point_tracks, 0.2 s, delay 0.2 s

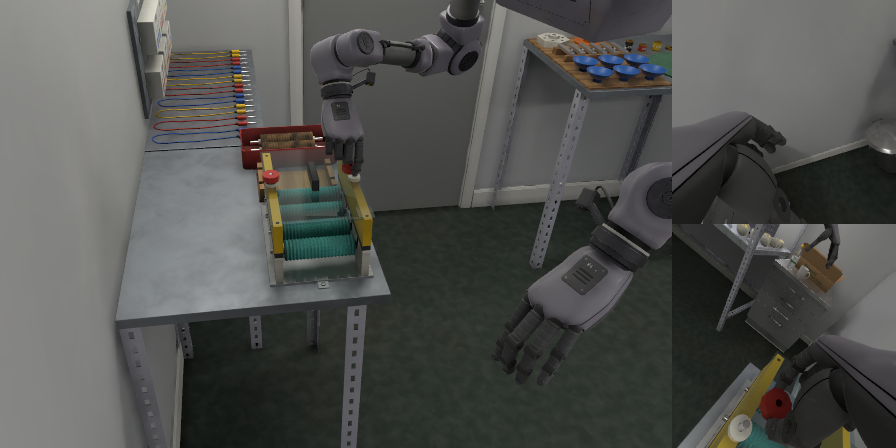R 27 -122 1267, -2 81 59, 23 57 -79, 16, tips 14 24 124, 22 66 126, 5 44 65, -12 41 57, -27 38 53. L 255 147 754, -3 81 58, 88 -25 39, 96, tips 15 12 123, 26 -105 124, 5 -106 125, -16 -106 122, -40 -102 103. Base. Camera 836, 2 -81 -58
0: (350.2, 111.5, 1.196)
1: (346.1, 160.1, 1.281)
2: (350.3, 168.7, 1.253)
3: (0.014, 0.024, 0.124)
4: (0.022, 0.066, 0.126)
5: (0.005, 0.044, 0.065)
6: (-0.012, 0.041, 0.057)
7: (-0.027, 0.038, 0.053)
10: (564.2, 266.7, 0.685)
11: (574.7, 326.4, 0.777)
12: (504.3, 357.3, 0.732)
13: (0.015, 0.012, 0.123)
14: (0.026, -0.105, 0.124)
15: (0.005, -0.106, 0.125)
16: (-0.016, -0.106, 0.122)
17: (-0.040, -0.102, 0.103)
base: (0.000, 0.000, 0.000)

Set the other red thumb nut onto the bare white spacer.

0: (354.5, 106.6, 1.221)
1: (350.3, 156.4, 1.299)
2: (354.4, 161.1, 1.283)
3: (0.017, 0.039, 0.121)
4: (0.021, 0.052, 0.122)
5: (0.005, 0.045, 0.063)
6: (-0.012, 0.043, 0.056)
7: (-0.027, 0.039, 0.051)
10: (564.3, 266.7, 0.685)
11: (574.8, 326.4, 0.777)
12: (504.5, 357.3, 0.732)
